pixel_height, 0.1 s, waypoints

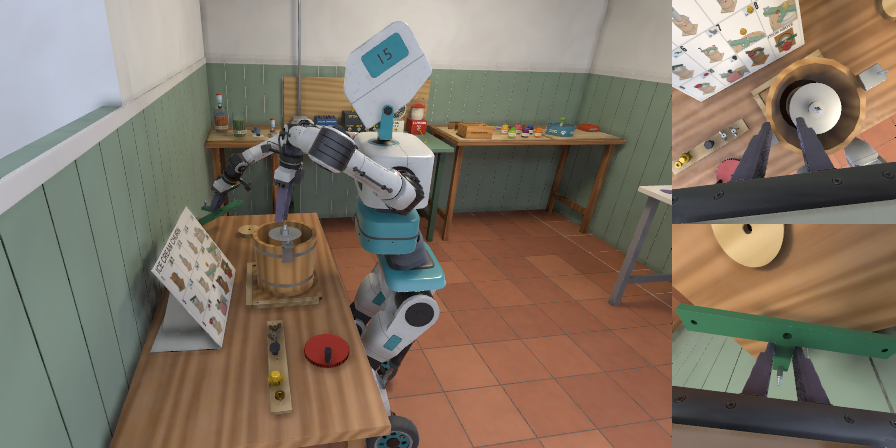R -489 697 1621, -48 85 22, -41 1 -91, 27. L -150 524 1180, -17 99 4, 22 0 98, 38. Base. Camera 823, 2 42 91, 100 -4 0

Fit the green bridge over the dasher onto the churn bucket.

R218198174500527500473 L277228287499494498500 B500500500
